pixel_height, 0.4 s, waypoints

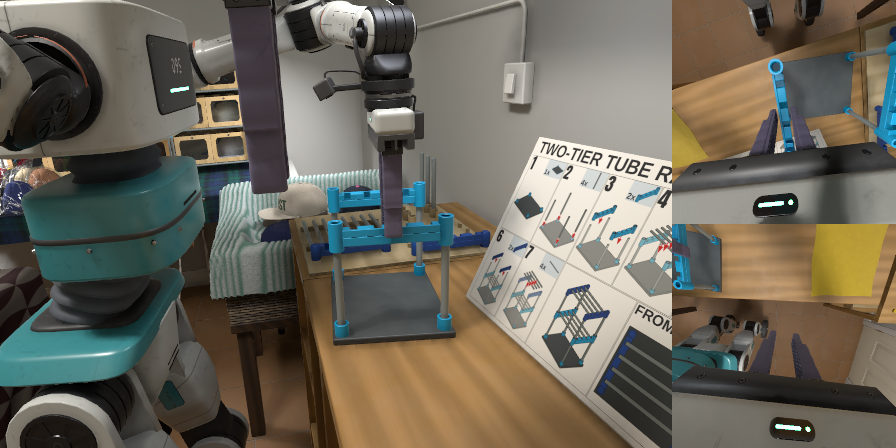R -53 69 339, 0 100 0, 6 0 -100, 30. L 67 219 635, 0 100 0, -2 0 100, 25. Base. Camera 406, -2 32 95, 100 6 0

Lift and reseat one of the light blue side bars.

R270170336 L390234171500500500505
